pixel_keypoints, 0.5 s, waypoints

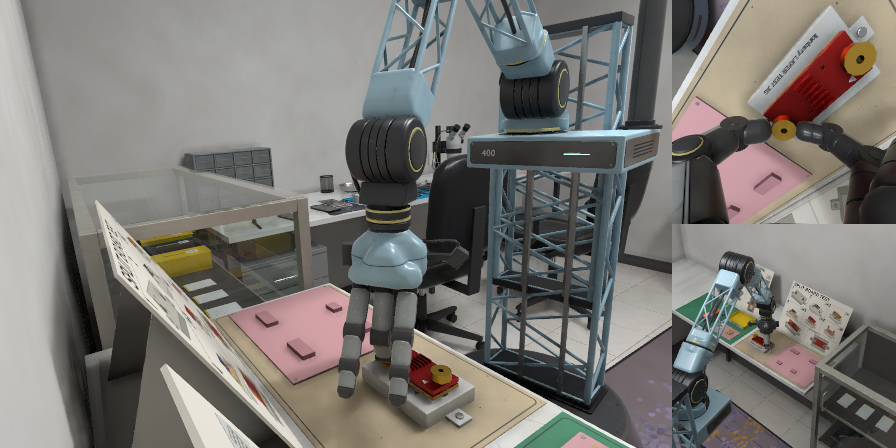R 79 175 596, 5 97 23, -30 24 -92, 23, tips 0 -25 158, 30 124 157, 0 22 160, -30 124 157. Camera 357, -6 -97 -24

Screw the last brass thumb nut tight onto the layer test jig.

R552563500554675487554689513t500504497i500492507m500490495r500492507
